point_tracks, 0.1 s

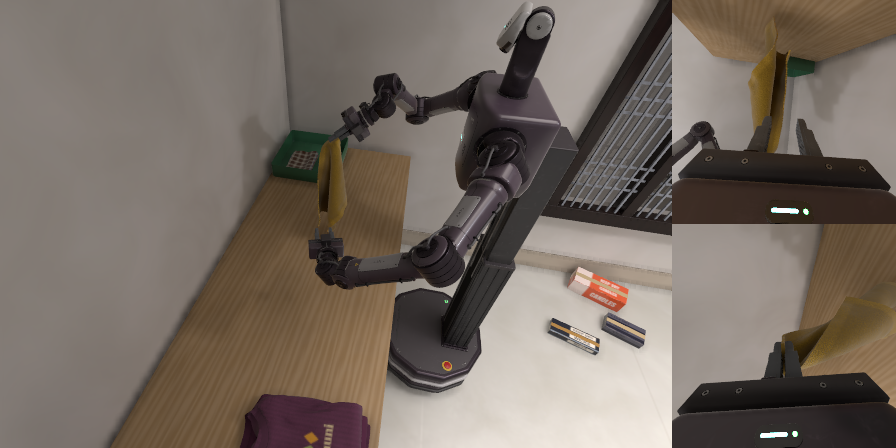R -11 -297 1218, -82 48 31, 55 53 64, 3. L -43 27 1195, -11 -54 83, -99 6 -9, 35. Base. Camera 1145, 2 -71 -70
0: (360.7, 119.4, 1.180)
1: (330.0, 136.4, 1.210)
2: (333.7, 141.0, 1.225)
10: (325.7, 252.1, 1.095)
11: (314.7, 231.4, 1.192)
12: (330.6, 230.4, 1.197)
base: (0.000, 0.000, 0.000)

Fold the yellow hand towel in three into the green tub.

0: (360.7, 119.3, 1.180)
1: (330.3, 136.7, 1.211)
2: (333.5, 140.6, 1.224)
10: (325.7, 252.0, 1.095)
11: (314.7, 231.3, 1.192)
12: (330.6, 230.3, 1.197)
